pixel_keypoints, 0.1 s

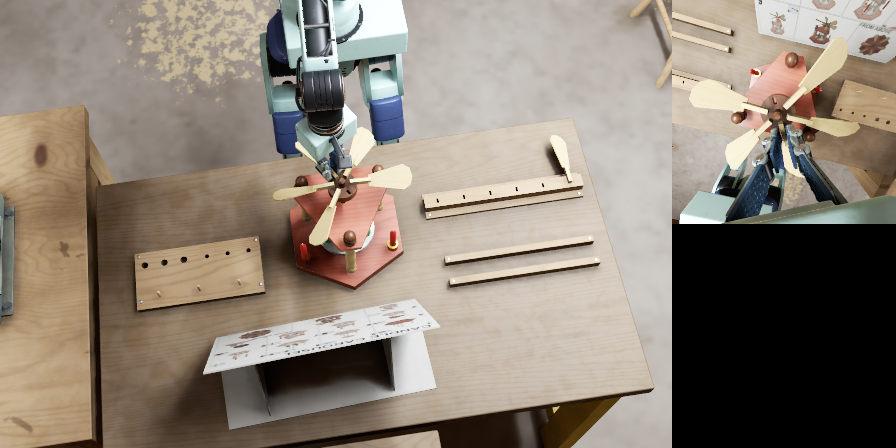R -11 -109 1707, 4 39 92, -78 58 -22, 12. Base. Camera 1747, -4 -43 -90

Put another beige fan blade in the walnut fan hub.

R491370500501407500486423499
